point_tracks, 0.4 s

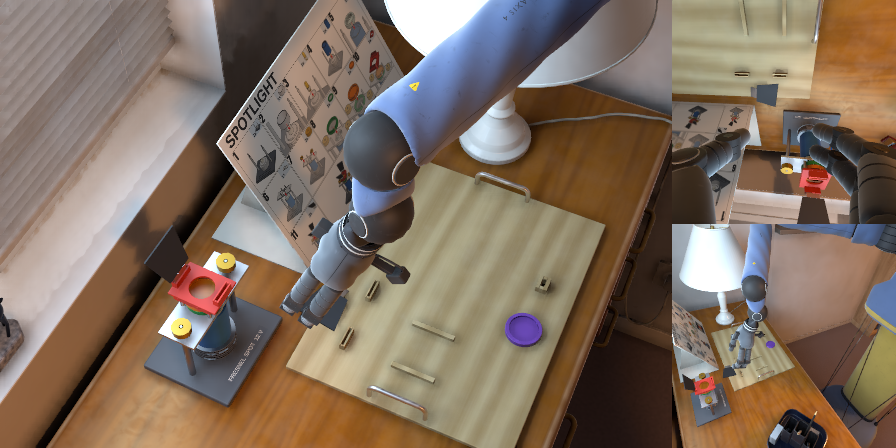R -24 77 1502, -29 35 89, -48 75 -45, 79, tips 0 -56 177, 15 46 177, -15 45 176. Base. Camera 2222, -1 -58 -81
0: (343.9, 250.3, 1.395)
1: (335.1, 251.3, 1.524)
2: (300.3, 306.2, 1.480)
3: (0.000, -0.056, 0.177)
4: (0.015, 0.046, 0.177)
5: (-0.015, 0.045, 0.176)
base: (0.000, 0.000, 0.000)

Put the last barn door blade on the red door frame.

0: (333.3, 247.7, 1.448)
1: (347.9, 270.2, 1.569)
2: (291.8, 290.8, 1.542)
3: (0.000, -0.048, 0.175)
4: (0.015, 0.044, 0.173)
5: (-0.015, 0.044, 0.173)
